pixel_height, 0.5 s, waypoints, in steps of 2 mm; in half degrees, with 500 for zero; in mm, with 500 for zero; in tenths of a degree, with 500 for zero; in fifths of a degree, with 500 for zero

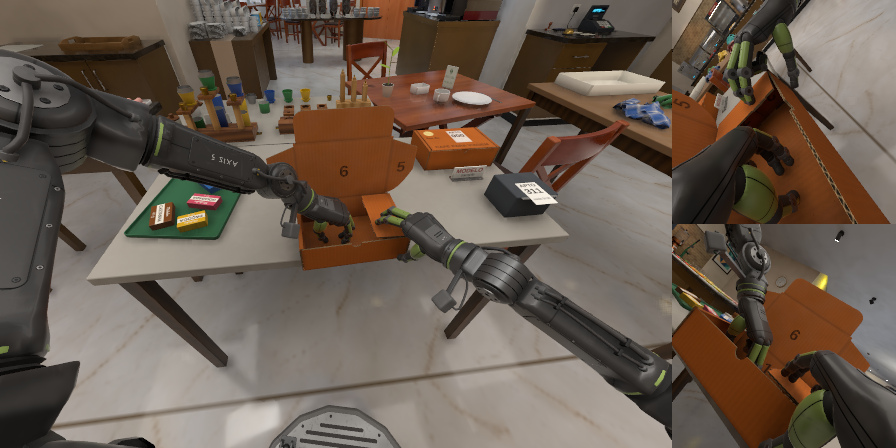R 128 423 374, -39 76 52, -47 -65 60, 81, tips 15 -1 124, 23 95 125, 7 95 126, -10 40 66, -22 39 59. L -6 463 411, 1 99 13, -99 3 -15, 27, tips 15 -27 124, 26 -71 126, 6 -67 125, -10 -40 66, -21 -39 59. Base. Head 6 45. Camera 1282, 0 71 71, 100 0 0

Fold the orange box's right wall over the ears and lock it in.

R392240428498496494498t500500501i500498500m499499500r500500500l500500500 L332243403499501503499t500501500i498504499m500500500r500500500l500499500 B500500500 E500500
